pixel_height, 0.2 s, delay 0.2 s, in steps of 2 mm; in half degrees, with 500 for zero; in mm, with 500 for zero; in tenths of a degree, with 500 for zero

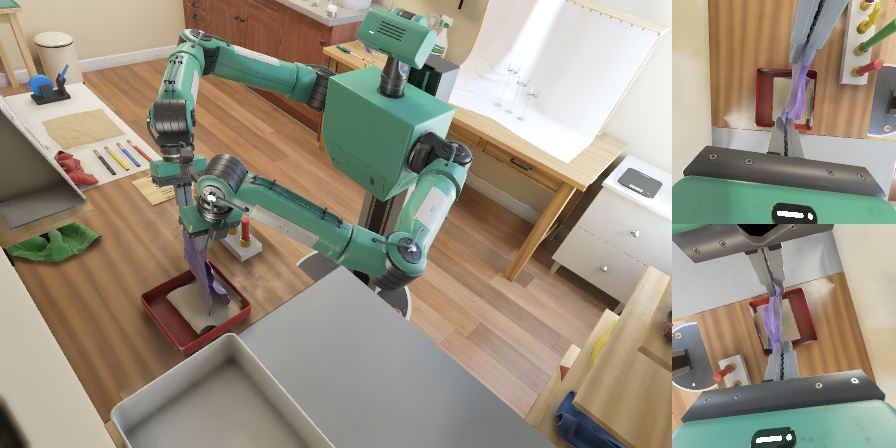R -247 653 701, 13 92 -37, -79 -13 -60, 2. L -192 666 623, -26 96 13, 78 13 61, 2. Base. Camera 1727, 10 67 74, 99 -14 0

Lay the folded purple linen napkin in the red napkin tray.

R175221530498495501498 L194252523497495502498 B500500500
